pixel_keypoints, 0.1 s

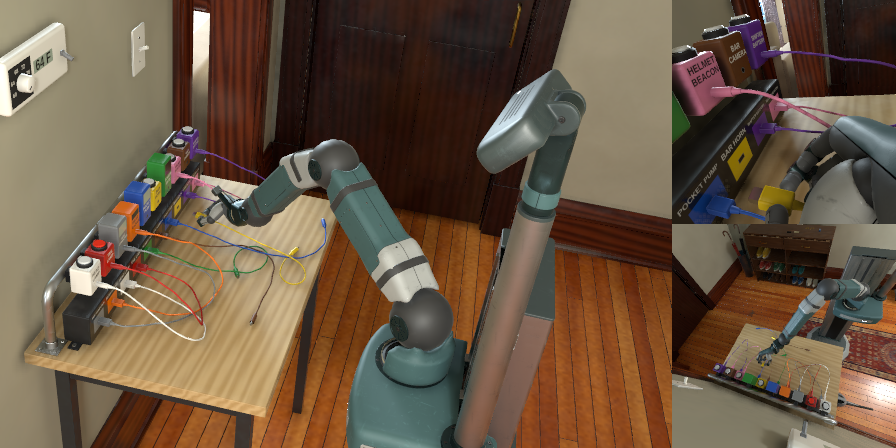R -340 -13 2042, -84 39 38, 19 -45 87, 5, tips 18 32 107, 18 60 108, 6 45 63. Base. Camera 1216, 11 -83 -55

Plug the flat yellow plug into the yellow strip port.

R393464506354495506356490503t501510495i502490495m500500500 B500500500
